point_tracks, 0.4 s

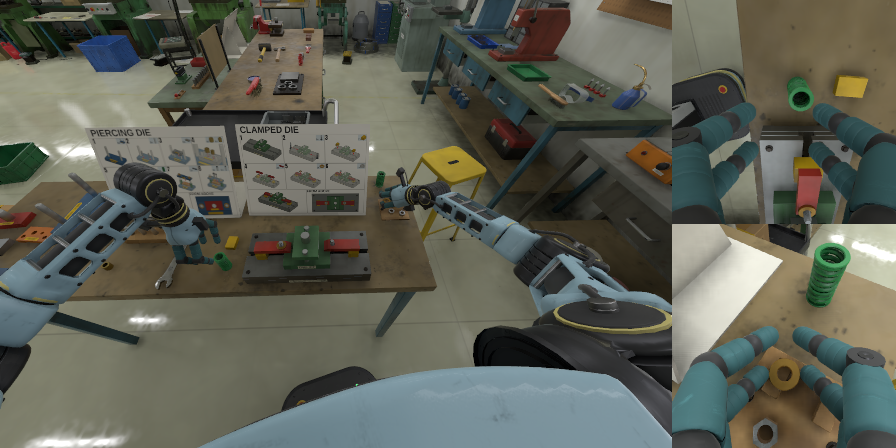R 185 -102 825, -39 -9 92, 85 -41 32, 10, tips 19 -12 131, 19 15 131, -19 22 131, -19 -21 131. L -331 66 569, 1 61 80, -3 -79 61, 44, tips 19 30 130, 19 -30 131, -19 -30 131, -19 30 130. Base. Camera 623, 0 -61 -79
0: (407.7, 194.4, 0.715)
1: (382.1, 196.7, 0.820)
2: (388.5, 193.7, 0.830)
3: (0.019, -0.012, 0.131)
4: (0.019, 0.015, 0.131)
5: (-0.019, 0.022, 0.131)
6: (-0.019, -0.021, 0.131)
10: (178.2, 219.7, 0.474)
11: (208.8, 238.4, 0.589)
12: (200.7, 260.1, 0.550)
13: (0.019, 0.030, 0.130)
14: (0.019, -0.030, 0.131)
15: (-0.019, -0.030, 0.131)
16: (-0.019, 0.030, 0.130)
base: (0.000, 0.000, 0.000)

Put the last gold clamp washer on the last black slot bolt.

0: (407.7, 194.4, 0.715)
1: (383.1, 196.2, 0.822)
2: (387.5, 194.2, 0.828)
3: (0.019, -0.004, 0.131)
4: (0.019, 0.006, 0.131)
6: (-0.019, -0.022, 0.132)
10: (178.4, 219.6, 0.474)
11: (208.9, 238.3, 0.589)
12: (200.7, 260.1, 0.550)
13: (0.019, 0.030, 0.131)
